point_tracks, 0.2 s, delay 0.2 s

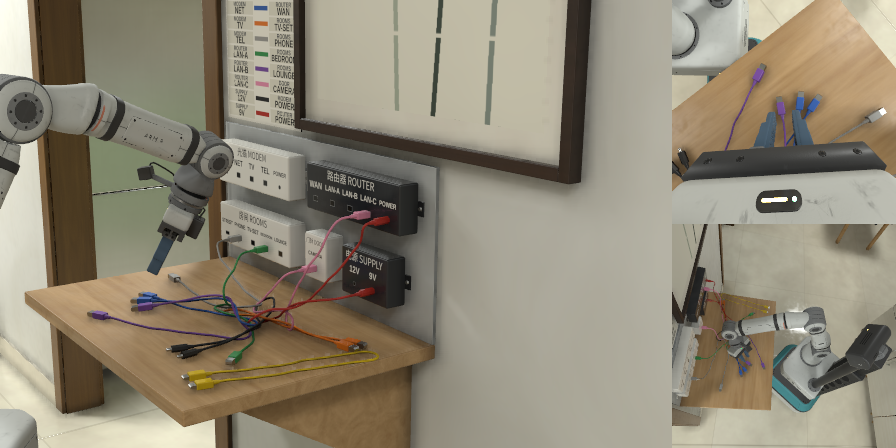R -324 73 1770, -45 87 20, -4 -24 97, 23. Base. Camera 564, 0 -97 -23
0: (183.0, 205.3, 1.746)
1: (153.3, 266.9, 1.749)
2: (156.6, 260.2, 1.791)
base: (0.000, 0.000, 0.000)

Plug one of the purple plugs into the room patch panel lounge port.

0: (178.0, 212.3, 1.749)
1: (149.2, 274.5, 1.748)
2: (150.3, 267.7, 1.789)
